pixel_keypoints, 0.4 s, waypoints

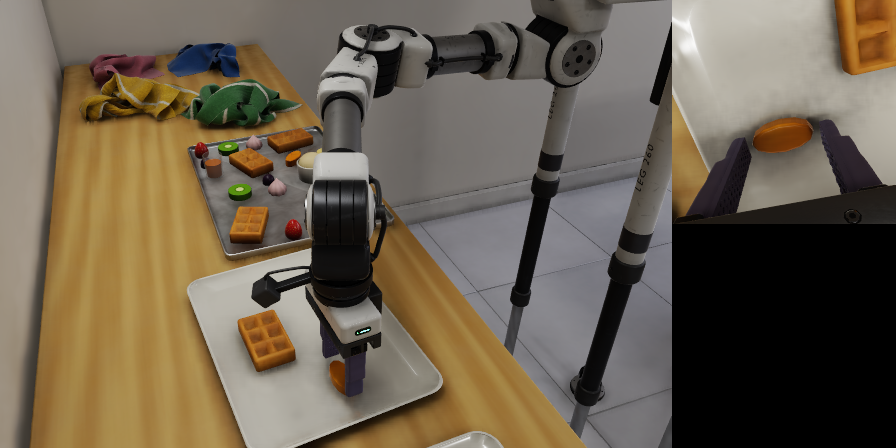R 7 174 738, 1 83 55, -40 -50 77, 58. Base. Camera 583, -2 -84 -55

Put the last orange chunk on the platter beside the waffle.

R496501513512649514482595510 B500500500
